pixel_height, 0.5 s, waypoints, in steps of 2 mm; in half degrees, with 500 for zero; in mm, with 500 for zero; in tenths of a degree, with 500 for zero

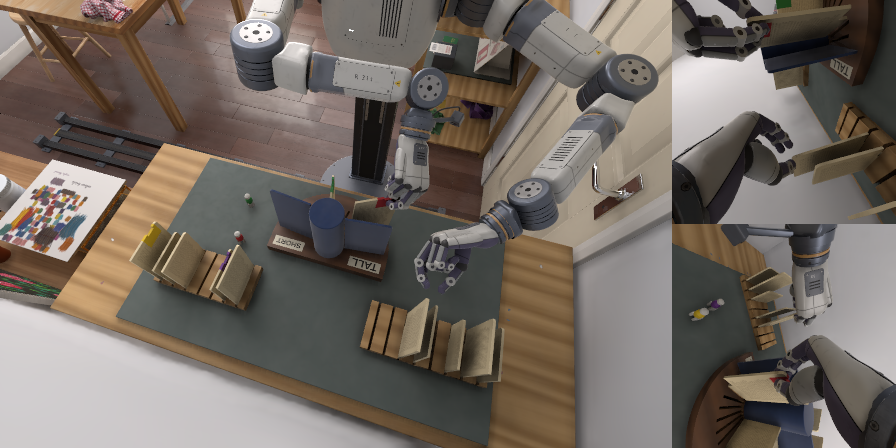R 116 606 363, -44 88 -17, 26 -6 -96, 0, tips 15 39 123, 24 54 125, 6 54 125, -10 43 56, -22 42 51. L 180 606 178, -34 50 -80, 94 8 -34, 16, tips 15 -31 124, 24 -62 126, 6 -63 125, -10 -40 66, -21 -39 60. Base. Camera 1678, -1 89 45, 100 1 0

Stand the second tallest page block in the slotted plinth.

R388203529499498504500t502516494i498492497m499492496r500500500l500500500 L434282536500500500501t500499500i500500500m500500500r500500500l500500500 B500500500
